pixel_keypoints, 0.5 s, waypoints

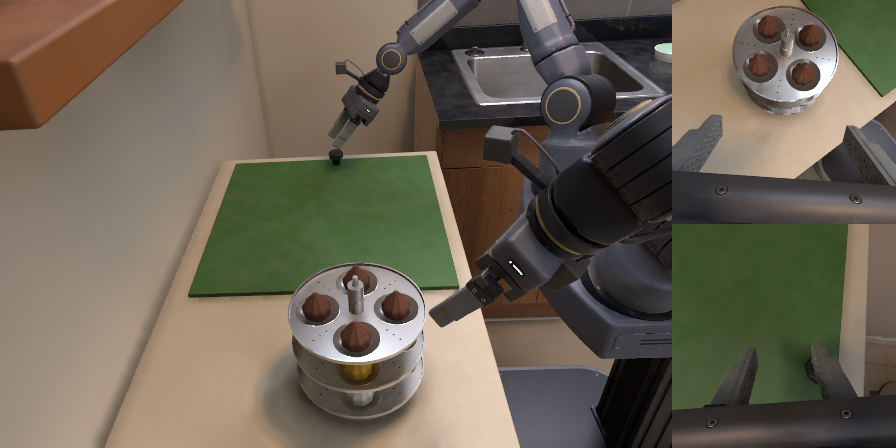R 0 -207 1254, -56 74 37, -20 -55 81, 49. L 145 60 548, -38 47 79, 65 -47 59, 110. Base. Camera 659, -6 -81 -58

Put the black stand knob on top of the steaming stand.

R526306527500374529495356527 L717505499 B500500500
